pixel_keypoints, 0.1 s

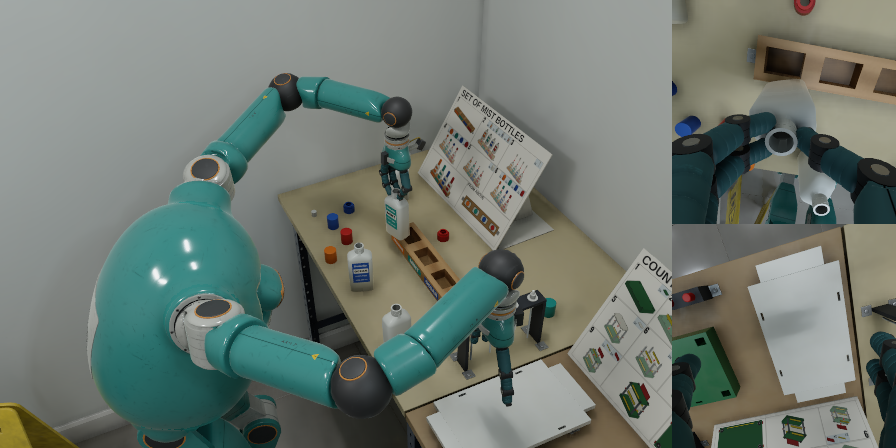R 288 259 1308, 8 78 62, -17 -60 78, 126, tips 0 -75 146, 12 74 147, -12 74 147. L 154 -82 1812, 5 76 65, 48 55 -68, 14, tips 0 16 145, 12 -14 146, -12 -15 146. Base. Camera 2078, -8 -77 -63

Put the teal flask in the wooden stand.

R659641500i500500500m500500500 L575402483577463486573457481t500487495i500510496m500510496 B500500500
